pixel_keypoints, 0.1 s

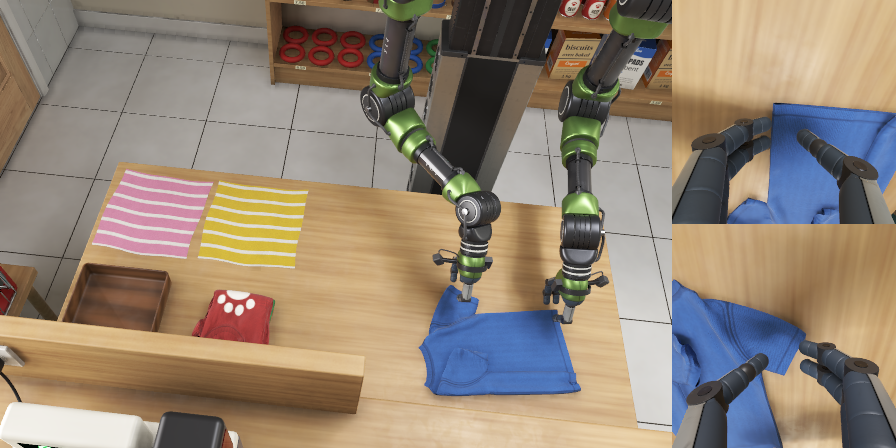R 297 150 1469, -4 56 83, 2 -83 56, 33, tips 0 -26 146, 12 25 147, -12 25 147. L 520 200 1457, -3 56 83, 7 83 -56, 27, tips 0 23 146, 12 -22 146, -12 -22 146. Base. Camera 1356, 4 -56 -83

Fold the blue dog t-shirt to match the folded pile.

R634555509624606510622580507t500501500i500499500m500499500 L732590506717638505712611505t500501500i500499500m500500500 B500500500
